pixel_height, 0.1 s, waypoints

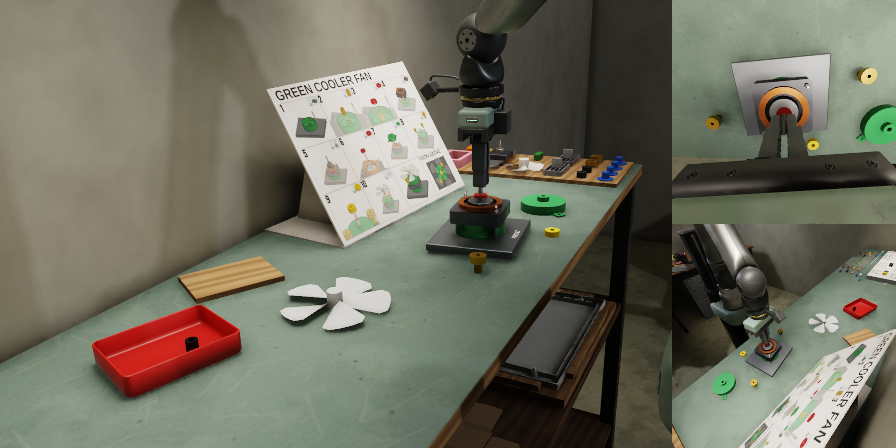R 220 295 1043, 0 100 0, 43 0 90, 7. Base. Camera 404, -2 33 95, 100 7 0

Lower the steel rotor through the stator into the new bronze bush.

R480183099499500499493 B500500500
